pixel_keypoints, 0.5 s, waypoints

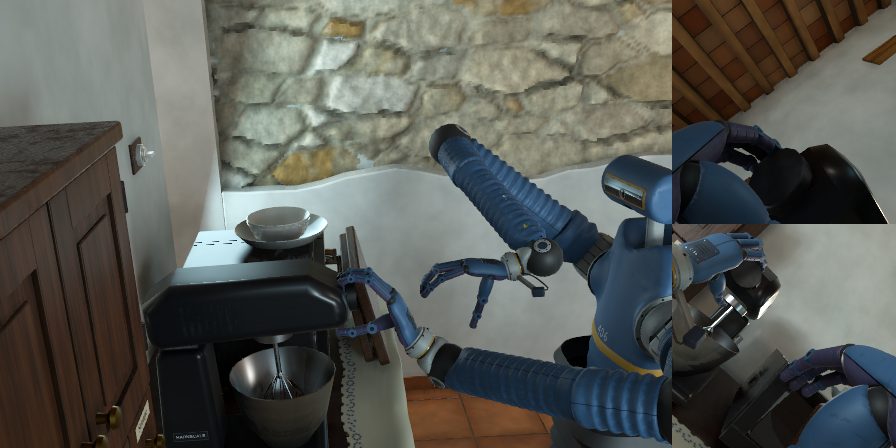R 255 187 1647, -59 78 22, -81 -56 -21, 116, tips 15 -27 139, 23 110 143, 6 111 142, -11 111 138. L 14 159 1448, -98 -8 15, -3 95 31, 101, tips 15 17 141, 23 -99 142, 6 -100 142, -10 -100 137. Camera 932, -5 -95 -32

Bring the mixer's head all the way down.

R646562500t500500500i500500500m500500500r500500500 L567636503505666502508586503t500501500i500500500m499501500r500500500
